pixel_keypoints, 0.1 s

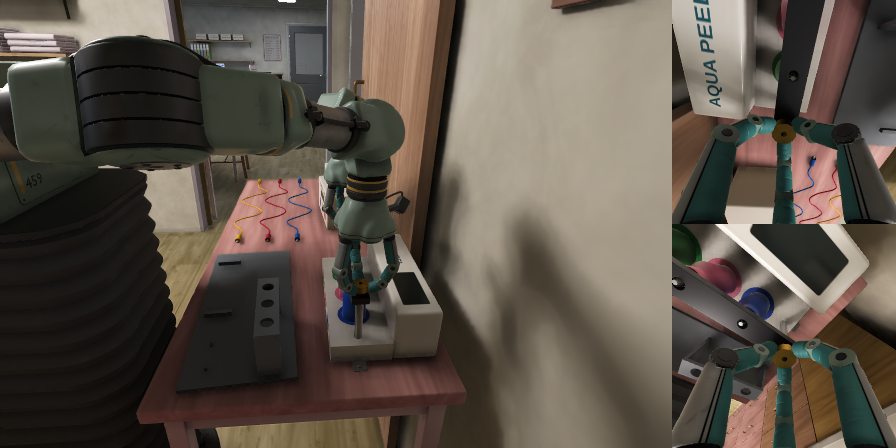R 41 96 573, -2 92 39, 22 38 -90, 21, tips 0 -17 146, 16 10 145, -17 11 146. L 19 -10 803, -1 91 42, -73 28 -62, 21, tips 0 18 145, 16 -10 145, -16 -9 145. Base. Camera 475, 2 -91 -42

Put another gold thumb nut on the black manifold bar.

R531486496528582486522593512t500516492i478490487m524486485 L508416501502493514513492486t500480489i474516482m527515481 B500500500
